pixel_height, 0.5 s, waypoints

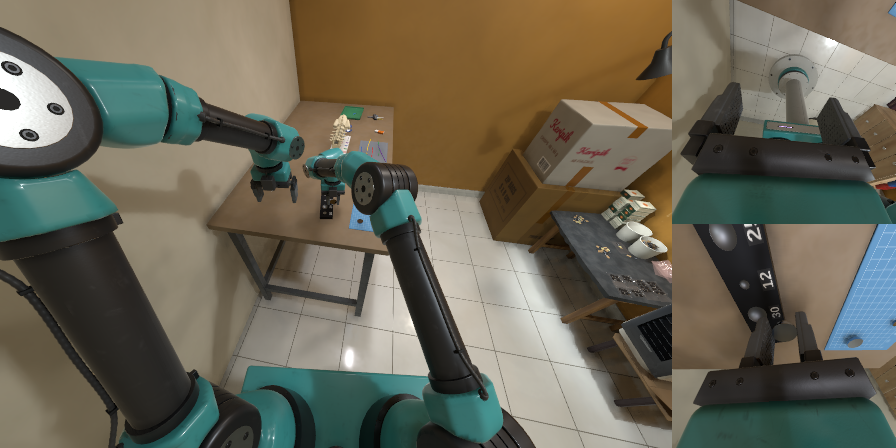R -12 644 714, 1 100 0, 100 -1 0, 29. L -175 443 511, 0 100 0, 100 0 -5, 94. Camera 699, 0 74 67, 100 0 0

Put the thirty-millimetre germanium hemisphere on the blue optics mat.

R354202053499501500498 L276195257
